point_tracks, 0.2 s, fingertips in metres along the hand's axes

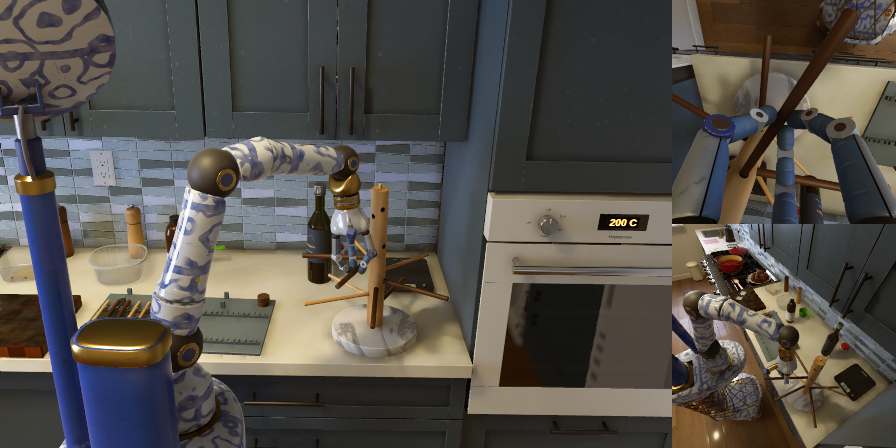R 43 100 1479, 12 94 32, -88 -5 47, 10, tips 0 -16 147, 8 7 145, -9 7 145. Base. Camera 906, 1 -92 -38
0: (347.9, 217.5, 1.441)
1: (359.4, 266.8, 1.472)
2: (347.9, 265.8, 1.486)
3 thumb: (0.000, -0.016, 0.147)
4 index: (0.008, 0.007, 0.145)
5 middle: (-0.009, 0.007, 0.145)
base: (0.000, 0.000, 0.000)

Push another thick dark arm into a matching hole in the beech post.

0: (348.3, 217.4, 1.444)
1: (357.8, 266.5, 1.478)
2: (350.1, 265.8, 1.487)
3 thumb: (0.000, -0.010, 0.145)
4 index: (0.006, 0.003, 0.144)
5 middle: (-0.008, 0.004, 0.143)
